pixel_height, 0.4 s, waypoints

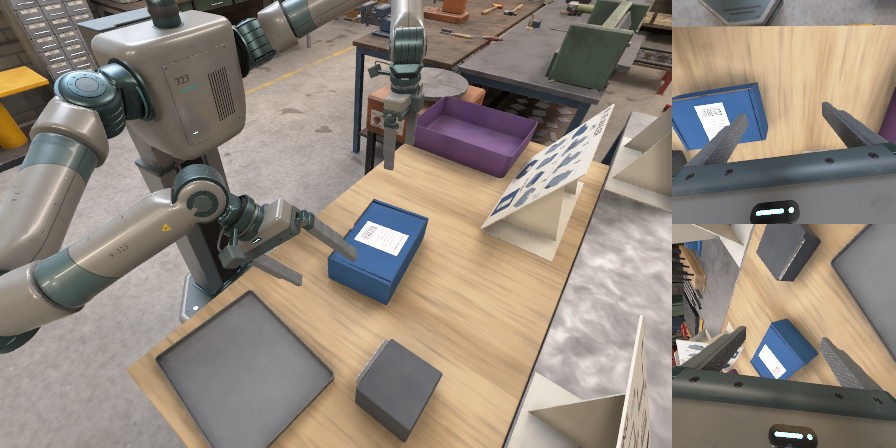R -29 504 399, 65 76 8, -76 64 8, 128. L 167 493 776, 6 100 -3, 51 0 86, 128. Base. Camera 694, 0 70 71, 100 1 0

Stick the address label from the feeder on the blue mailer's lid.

done
